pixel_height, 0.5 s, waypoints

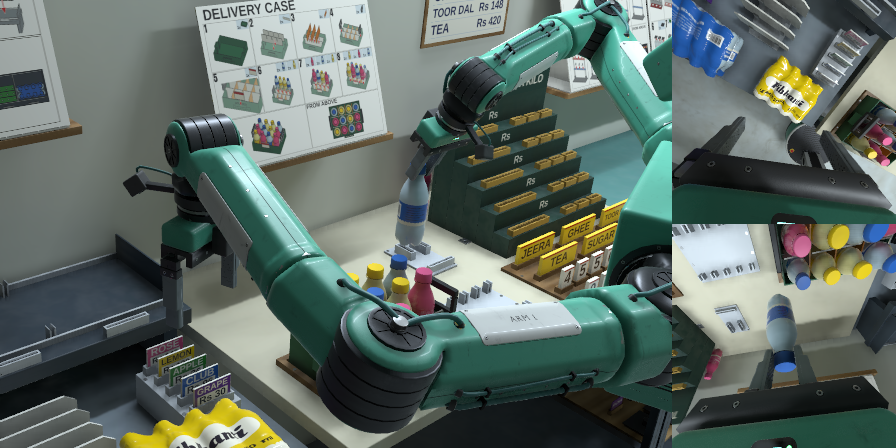R 195 592 1480, -32 89 34, -73 0 -68, 29. L -129 592 991, 1 100 0, 46 0 89, 110. Base. Camera 901, 3 43 90, 100 -7 0

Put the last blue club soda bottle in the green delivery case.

R439198317500500500471 L202296308 B500500500
